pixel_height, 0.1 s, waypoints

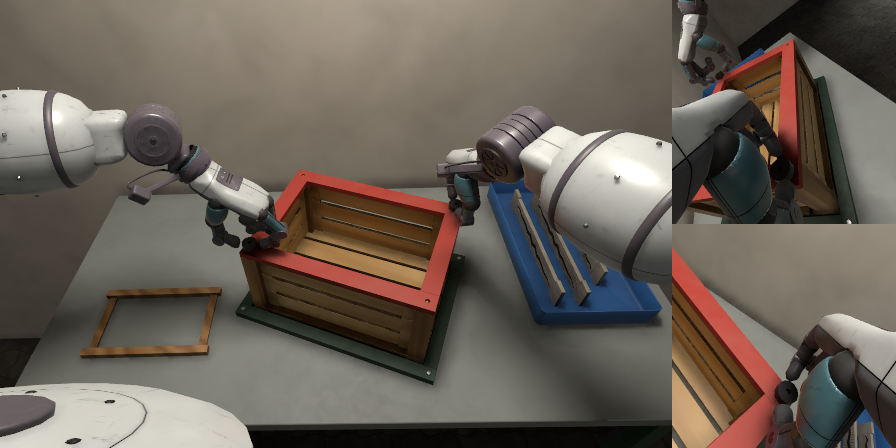R 216 575 610, 1 100 -1, -3 1 100, 19, tips 24 31 134, 25 86 136, 9 54 93. L -175 576 525, -1 100 -1, -100 0 5, 19, tips 24 -30 133, 25 -86 135, 9 -54 93. Base. Camera 764, -2 71 71, 100 3 0

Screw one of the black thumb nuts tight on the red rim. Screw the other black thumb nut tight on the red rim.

R455206190500440502501t500499500i500500500m500500500 L249244189501441500501t500501500i500500500m500500500 B501500500
